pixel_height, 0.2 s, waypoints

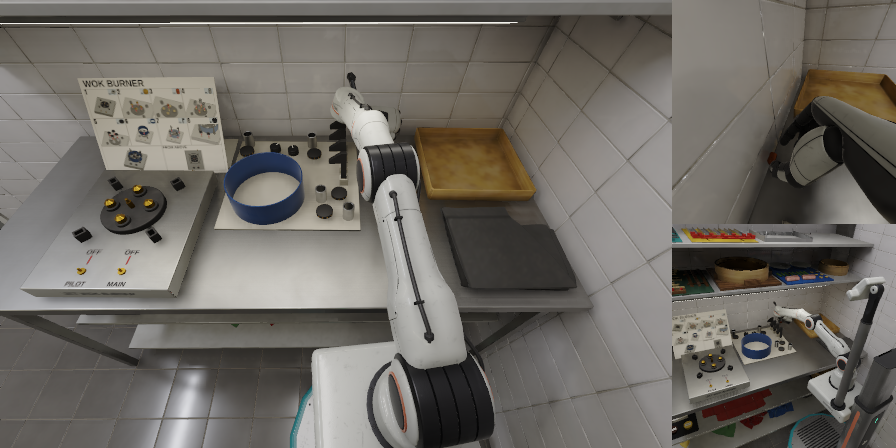R 169 661 958, 1 81 59, 100 -1 -1, 19, tips 21 38 176, 22 95 178, 9 62 106, -14 57 94, -30 56 85. Base. Camera 711, 0 80 61, 100 0 0

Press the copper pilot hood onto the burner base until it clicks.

R378131024500500500499t500500500i499501500m500499500r499500500l500500500 B500499500
